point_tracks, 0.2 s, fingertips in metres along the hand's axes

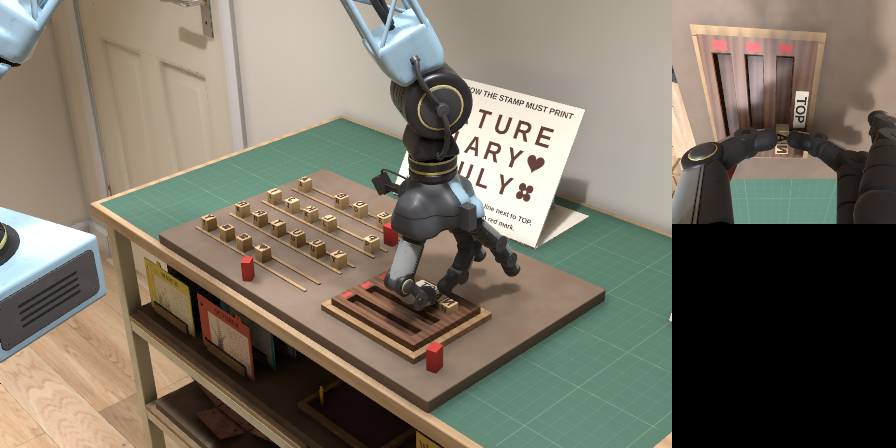R 134 93 1214, 8 88 47, 76 -36 54, 11, tips 0 -20 158, 30 112 167, 0 14 160, -30 113 166. Camera 695, -5 -89 -46
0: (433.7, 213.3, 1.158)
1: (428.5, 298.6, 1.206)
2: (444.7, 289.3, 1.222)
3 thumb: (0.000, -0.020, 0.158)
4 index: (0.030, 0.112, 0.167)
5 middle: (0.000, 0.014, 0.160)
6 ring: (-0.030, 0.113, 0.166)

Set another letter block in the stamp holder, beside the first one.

0: (434.3, 214.2, 1.157)
1: (431.9, 297.9, 1.208)
2: (442.6, 291.8, 1.219)
3 thumb: (0.000, -0.018, 0.157)
4 index: (0.030, 0.113, 0.166)
5 middle: (0.000, 0.011, 0.159)
